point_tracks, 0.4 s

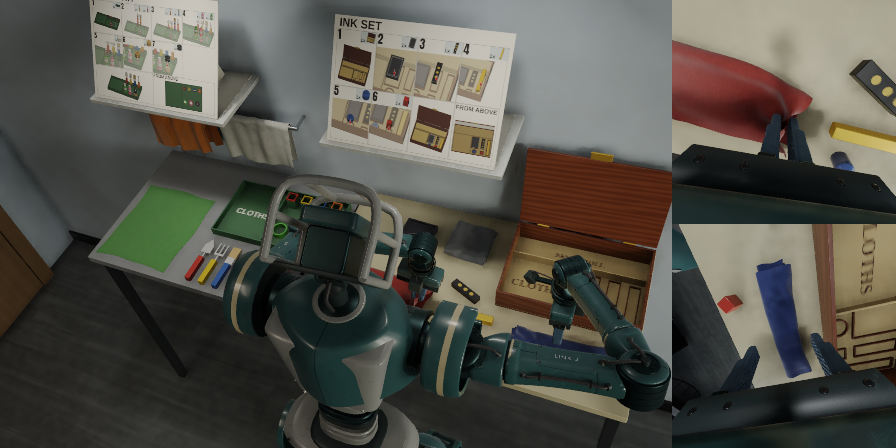R 526 236 1564, 15 65 75, 39 -73 56, 73. L 217 186 1766, 4 62 79, 91 31 -29, 11. Base. Camera 1512, -15 -65 -75
0: (565.4, 294.7, 1.475)
1: (555.6, 340.3, 1.538)
2: (563.8, 308.1, 1.590)
10: (420.0, 267.7, 1.672)
11: (422.8, 295.3, 1.762)
12: (411.8, 291.4, 1.771)
base: (0.000, 0.000, 0.000)

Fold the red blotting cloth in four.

0: (565.5, 294.7, 1.475)
1: (555.7, 340.3, 1.538)
2: (563.9, 308.1, 1.590)
10: (425.2, 271.8, 1.677)
11: (425.4, 298.5, 1.769)
12: (415.1, 294.6, 1.777)
